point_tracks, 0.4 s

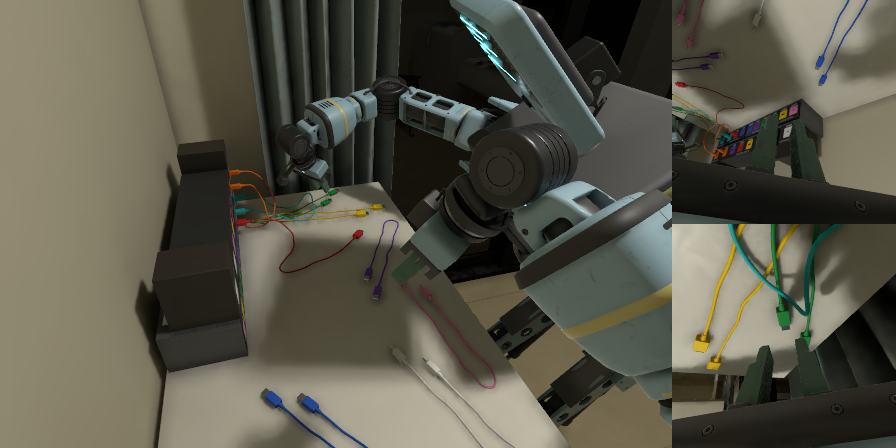R -43 -113 1202, 33 49 81, -77 -35 53, 25. L 92 59 518, -37 54 75, -63 45 -63, 14. Base. Camera 1433, -2 -83 -56
0: (305.0, 161.1, 1.105)
1: (326.3, 187.7, 1.190)
2: (315.1, 183.2, 1.214)
10: (462.2, 217.4, 0.427)
11: (398.8, 275.4, 0.507)
12: (412.6, 261.6, 0.529)
base: (0.000, 0.000, 0.000)

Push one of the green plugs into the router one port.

0: (306.3, 172.5, 1.139)
1: (327.6, 198.2, 1.221)
2: (317.3, 193.3, 1.246)
10: (462.0, 217.7, 0.427)
11: (398.8, 275.8, 0.507)
12: (412.5, 261.9, 0.529)
base: (0.000, 0.000, 0.001)
